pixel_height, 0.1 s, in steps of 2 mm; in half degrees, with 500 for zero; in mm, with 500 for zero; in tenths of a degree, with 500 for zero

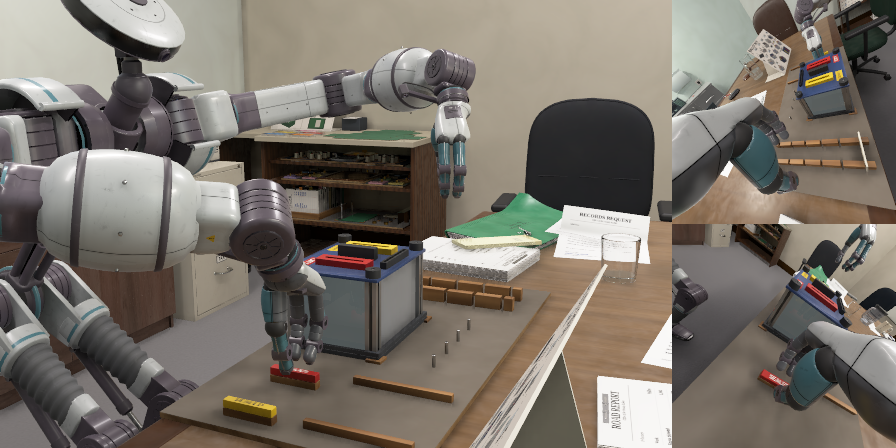R -66 419 1036, 0 100 0, 44 0 90, 26, tips 21 35 153, 34 81 154, 9 81 155. L 222 252 1517, 0 100 0, -3 0 100, 62, tips 22 -17 153, 34 -99 155, 9 -99 155. Base. Camera 1223, 0 21 98, 100 1 0

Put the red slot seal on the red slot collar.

R294362396500500500499t500501501i500500500m500500499 L446184485500500500499t500500500i500500500m500500500 B500500500
